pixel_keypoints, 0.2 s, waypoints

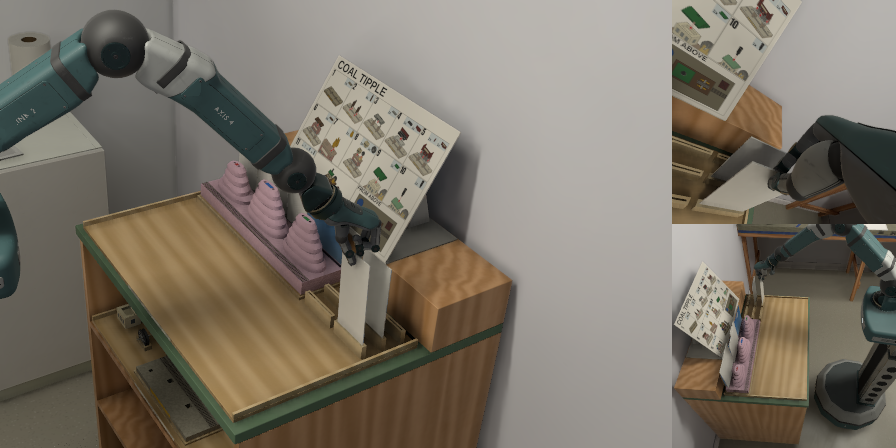R 39 61 1670, 1 84 55, 98 -13 17, 0, tips 14 37 125, 17 49 125, 7 43 70. Camera 1161, 7 -84 -54

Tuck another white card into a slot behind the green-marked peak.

R517435495511520496522518496t503516495i502490496m500500498
